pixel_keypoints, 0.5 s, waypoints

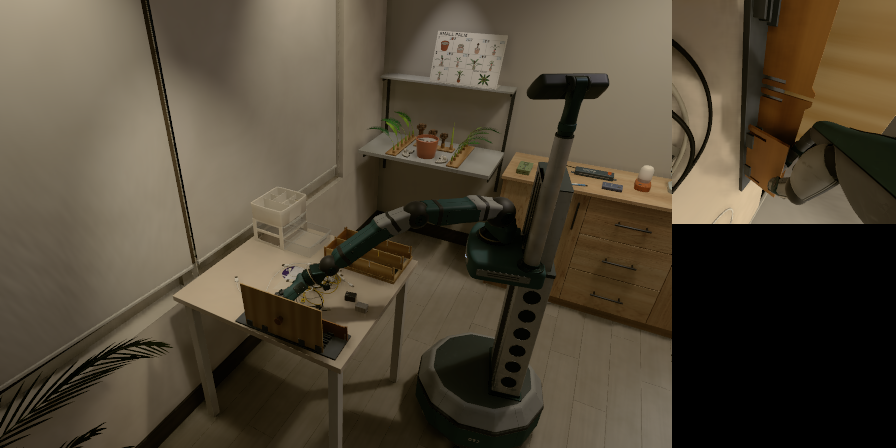R -222 268 1684, -77 21 60, -42 54 -73, 2, tips 15 34 124, 16 58 125, 6 43 74. Base. Camera 1151, 0 -86 -51

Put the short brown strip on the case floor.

R462601499440607497438610502t500505500i500495500 B500500500
